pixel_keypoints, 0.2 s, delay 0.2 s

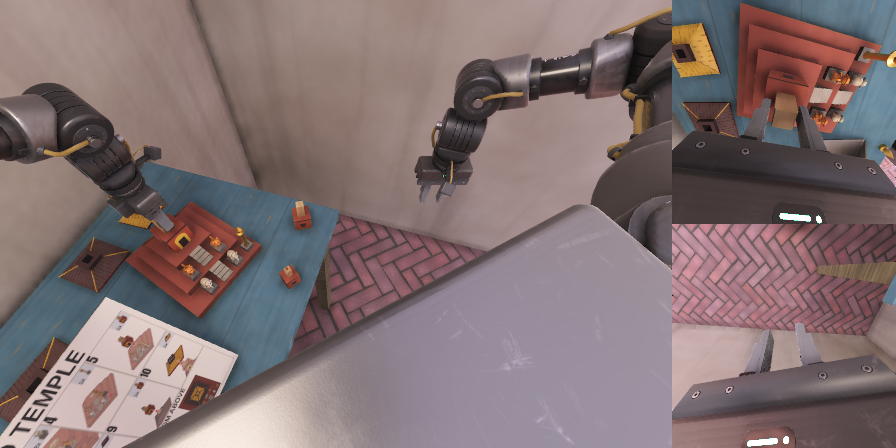R 237 -68 740, 0 53 85, -100 1 -1, 31. L -399 -8 672, 0 52 85, 84 46 -28, 36. Base. Camera 716, 0 -53 -85

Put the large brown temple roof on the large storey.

R609408500 L263444414316511419289484435 B500500500
